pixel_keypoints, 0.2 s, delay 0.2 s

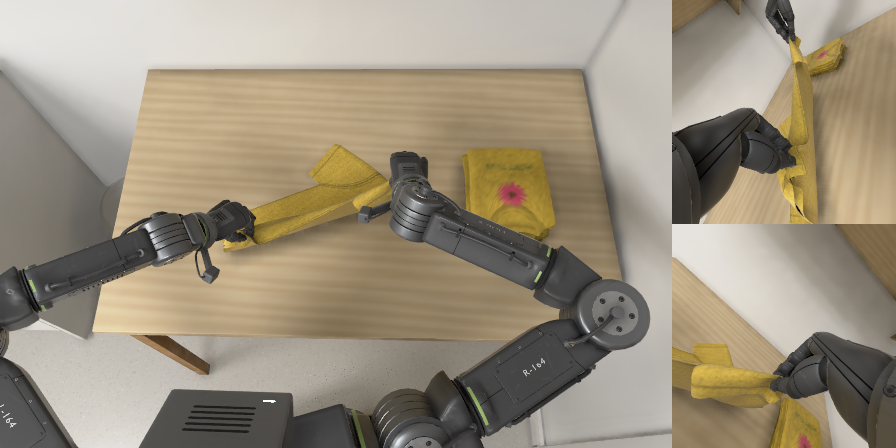R 114 -83 999, 4 17 99, -1 -99 17, 0, tips 14 31 105, 17 44 106, 4 42 106, -10 38 103, -23 39 92. L -170 20 1022, 12 32 94, -68 72 -16, 0, tips 11 -32 105, 17 -45 106, 5 -44 106, -11 -39 102, -23 -40 91. Base. Camera 1952, -4 -41 -91

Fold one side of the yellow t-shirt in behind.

R578358442569396451568379450t504537479i499479490m501489494r500500500l500500500 L398479430416516439423502439t506464479i499521490m499512494r500501500 B500500500
